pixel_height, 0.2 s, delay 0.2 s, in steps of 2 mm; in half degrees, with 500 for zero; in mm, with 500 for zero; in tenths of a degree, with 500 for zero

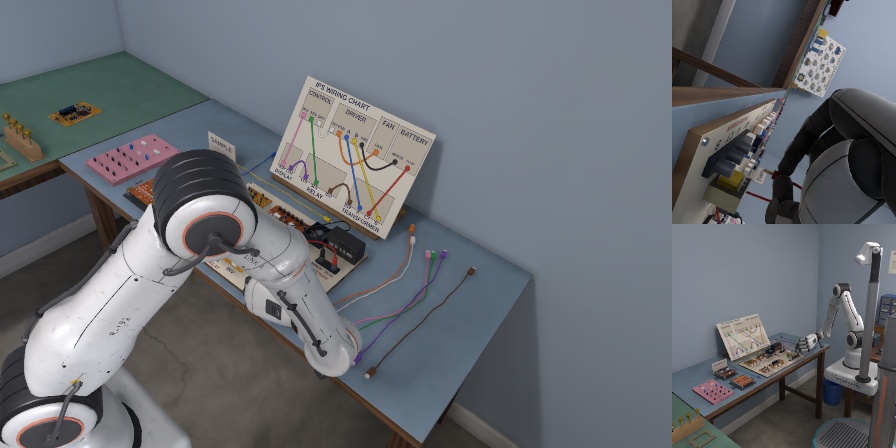R -44 811 728, 6 28 96, -100 2 6, 0, tips 25 54 155, 26 77 157, 9 64 89, -14 61 80, -31 59 72. Base. Camera 1719, 7 66 74, 99 -11 0

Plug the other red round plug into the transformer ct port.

R277280441499500501500t502512494i502488493m500500500r500500500l500501500 B500500500
